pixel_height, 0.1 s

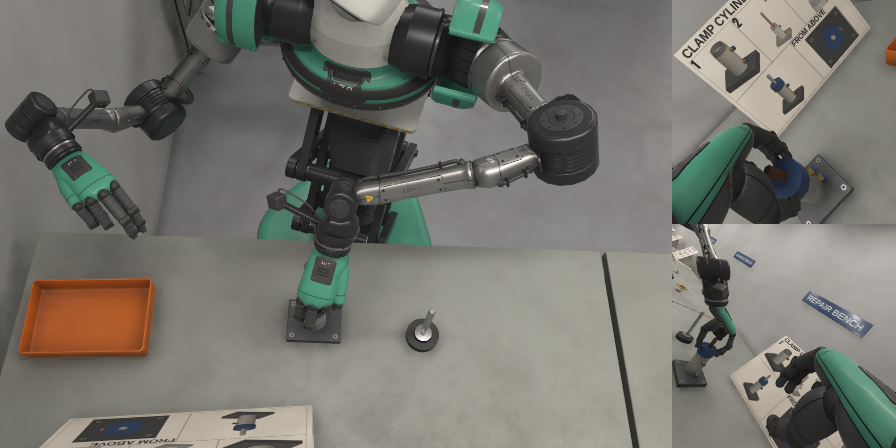R -320 922 475, 39 82 -43, 57 -57 -59, 34, tips 15 23 124, 23 71 125, 7 72 125, -10 40 66, -22 39 60. L -30 1053 394, -3 100 2, 28 -2 96, 41, tips 12 -18 124, 24 -74 125, 6 -74 125, -10 -42 56, -22 -42 51. Base. Camera 1163, 1 89 46, 100 -1 0

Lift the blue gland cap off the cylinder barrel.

R128223241500500500499t500500500i500499500m500499500r500500500l500500500 L310300111500443497486t511455482i497523493m500522492r500500501l500500500 B500500500
